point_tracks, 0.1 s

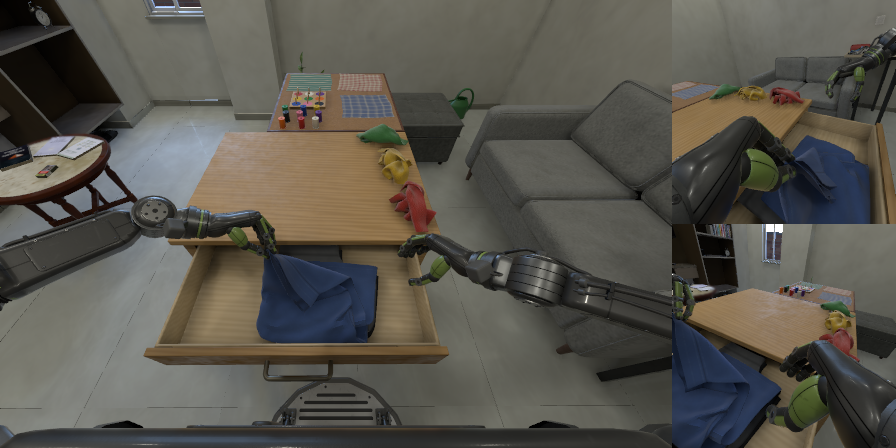R 161 94 544, -55 51 66, -17 -84 51, 50, tips 15 14 124, 21 79 125, 4 79 125, -13 80 122, -28 81 109. L -150 58 557, 54 72 44, -67 68 -30, 0, tips 15 -36 125, 22 -51 126, 1 -50 126, -12 -47 122, -28 -49 109. Base. Head 0 50. Camera 1337, 0 -64 -77
0: (455.6, 240.2, 0.465)
1: (413.3, 280.9, 0.526)
2: (403.1, 251.3, 0.562)
3: (0.015, 0.014, 0.124)
4: (0.021, 0.079, 0.125)
5: (0.004, 0.079, 0.125)
6: (-0.013, 0.080, 0.122)
7: (-0.028, 0.081, 0.109)
10: (230.3, 209.4, 0.504)
11: (265.4, 252.1, 0.554)
12: (272.1, 245.7, 0.560)
13: (0.015, -0.036, 0.125)
14: (0.022, -0.051, 0.126)
15: (0.001, -0.050, 0.126)
16: (-0.012, -0.047, 0.122)
17: (-0.028, -0.049, 0.109)
base: (0.000, 0.000, 0.000)
head: (0.000, 0.871)

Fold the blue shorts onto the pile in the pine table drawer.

0: (460.2, 237.4, 0.466)
1: (415.4, 278.4, 0.522)
2: (404.9, 248.8, 0.558)
4: (0.021, 0.080, 0.125)
7: (-0.028, 0.082, 0.109)
10: (222.6, 205.6, 0.499)
11: (261.9, 248.4, 0.540)
12: (268.2, 241.6, 0.548)
13: (0.021, -0.075, 0.105)
14: (0.018, -0.028, 0.115)
15: (0.005, -0.039, 0.120)
17: (-0.028, -0.050, 0.109)
